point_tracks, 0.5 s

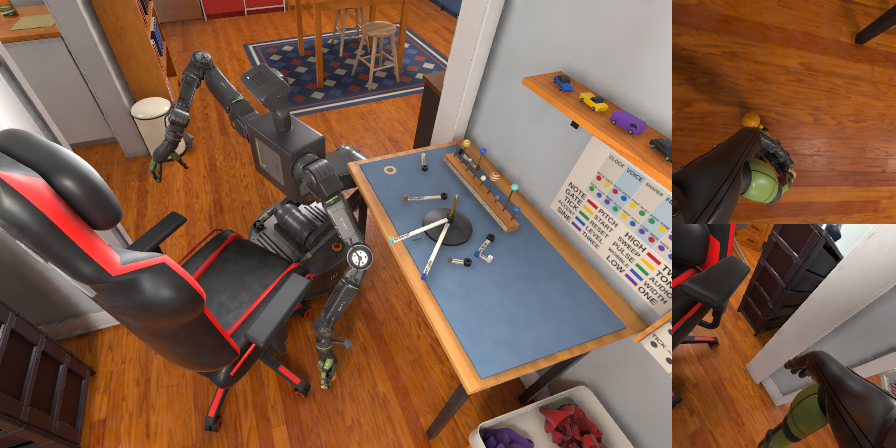R -656 -205 1456, 0 67 74, -74 50 -45, 96, tips 15 -12 123, 21 106 124, 4 106 125, -13 107 122, -28 104 102. L -45 591 1361, -28 94 -20, -40 -30 -87, 2, tips 15 -40 123, 23 -58 125, 5 -57 124, -10 -43 56, -22 -42 51. Base. Camera 1604, -1 -67 -74
0: (160.5, 147.1, 1.368)
1: (184.7, 165.8, 1.483)
2: (157.3, 178.3, 1.430)
3: (0.015, -0.012, 0.123)
4: (0.021, 0.106, 0.124)
5: (0.004, 0.106, 0.125)
6: (-0.013, 0.107, 0.122)
7: (-0.028, 0.104, 0.102)
10: (332.1, 348.7, 1.384)
11: (321.8, 381.2, 1.351)
12: (324.3, 380.7, 1.370)
13: (0.015, -0.040, 0.123)
14: (0.023, -0.058, 0.125)
15: (0.005, -0.057, 0.124)
16: (-0.010, -0.043, 0.056)
17: (-0.022, -0.042, 0.051)
base: (0.000, 0.000, 0.000)

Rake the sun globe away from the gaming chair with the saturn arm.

0: (160.6, 147.1, 1.368)
1: (184.7, 165.7, 1.483)
2: (157.4, 178.3, 1.430)
10: (333.5, 348.7, 1.383)
11: (323.2, 381.2, 1.352)
12: (325.6, 380.8, 1.369)
13: (0.017, -0.062, 0.114)
14: (0.021, -0.046, 0.120)
15: (0.005, -0.047, 0.119)
17: (-0.021, -0.042, 0.051)
